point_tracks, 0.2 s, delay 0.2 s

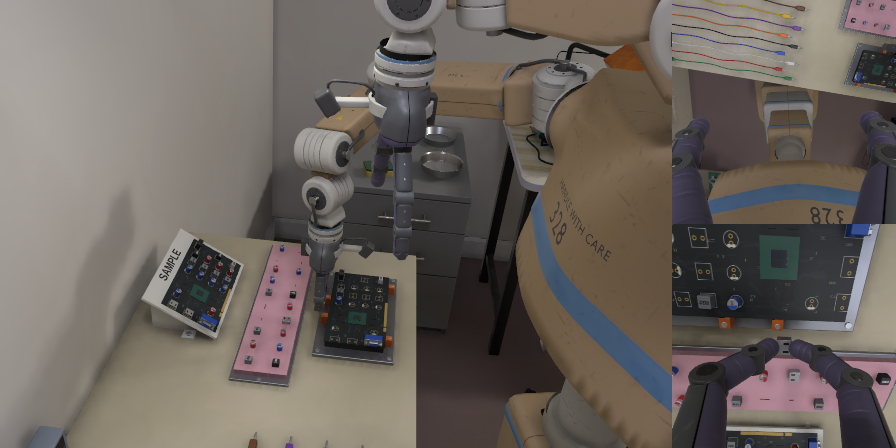R -28 142 1231, -6 84 54, -10 53 -84, 8, tips 0 -12 146, 0 12 146. L 59 -18 736, -5 84 54, -11 -54 84, 126, tips 0 75 146, 0 -74 147. Base. Camera 848, 6 -84 -54
0: (323.3, 246.6, 1.166)
1: (320.7, 294.9, 1.243)
2: (318.9, 304.3, 1.220)
3: (0.000, -0.012, 0.146)
4: (0.000, 0.012, 0.146)
10: (399.1, 105.6, 0.672)
11: (377.3, 175.5, 0.797)
12: (400.1, 244.2, 0.675)
13: (0.000, 0.075, 0.146)
14: (0.000, -0.074, 0.147)
base: (0.000, 0.000, 0.000)

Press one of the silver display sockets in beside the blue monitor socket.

0: (339.6, 270.6, 1.121)
1: (336.2, 320.9, 1.194)
2: (335.1, 328.3, 1.177)
3: (0.000, -0.004, 0.142)
4: (0.000, 0.000, 0.141)
10: (399.1, 105.7, 0.672)
11: (377.4, 175.6, 0.797)
12: (400.2, 244.3, 0.675)
